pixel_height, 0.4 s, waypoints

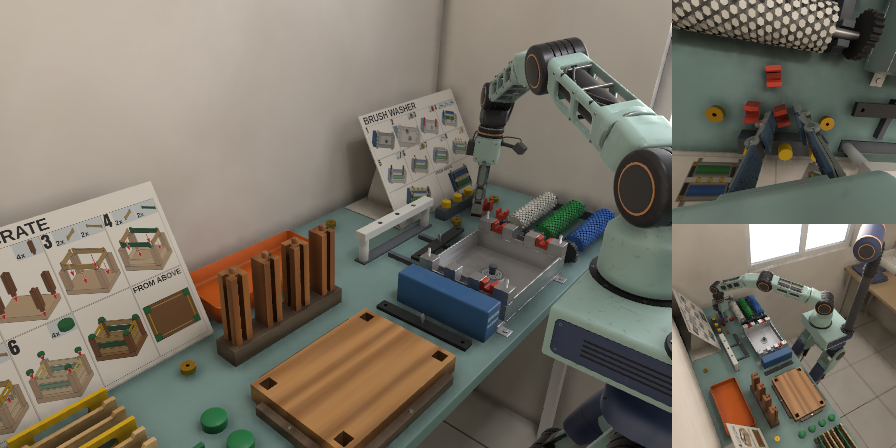R 379 617 1348, -6 100 -7, -34 -9 -94, 33. Base. Camera 654, 0 45 89, 100 0 0

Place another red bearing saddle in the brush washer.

R477202036500500500467 B500500500
